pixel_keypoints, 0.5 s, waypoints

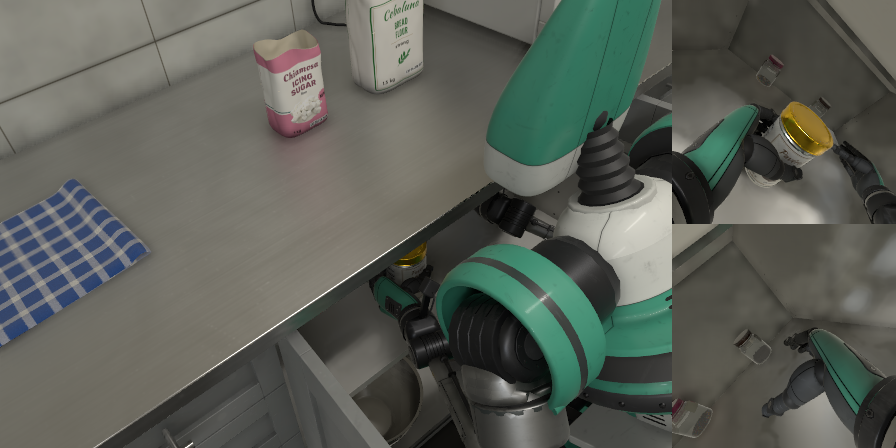R 209 -83 1314, -89 6 45, 30 -67 68, 96, tips 15 -12 123, 21 104 125, 4 106 125, -13 107 122, -28 103 103. L 135 81 1148, 39 -46 80, 92 19 -34, 71, tips 15 -4 126, 20 -89 126, 3 -90 125, -13 -90 121, -28 -90 109. Camera 944, -10 -72 -68

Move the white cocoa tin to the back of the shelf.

R646436500t500500501i500501500m500500500r500500500l500500499 L548610501586565503549552499t501477500i500513500m500506499r500505500l500500500
